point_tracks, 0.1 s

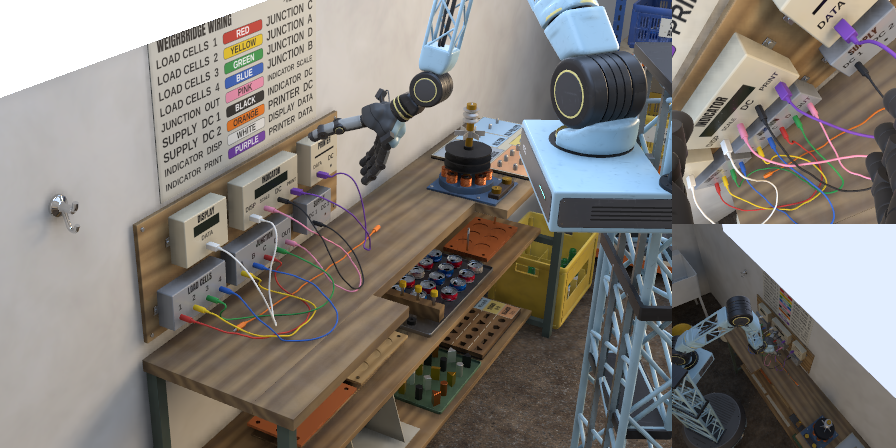R 18 -173 2345, -71 49 50, 70 44 56, 150, tips 0 -87 178, 30 86 179, 0 86 179, -30 86 180. Base. Camera 2041, 1 -89 -45
0: (379.3, 124.0, 2.285)
1: (317.4, 133.5, 2.298)
2: (366.6, 167.9, 2.393)
3: (0.000, -0.087, 0.178)
4: (0.030, 0.086, 0.179)
5: (0.000, 0.086, 0.179)
6: (-0.030, 0.086, 0.180)
base: (0.000, 0.000, 0.000)

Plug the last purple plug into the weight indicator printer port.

0: (374.9, 129.6, 2.283)
1: (314.7, 140.8, 2.298)
2: (360.5, 168.1, 2.396)
3: (0.000, -0.081, 0.176)
4: (0.030, 0.078, 0.178)
5: (0.000, 0.078, 0.178)
6: (-0.030, 0.078, 0.178)
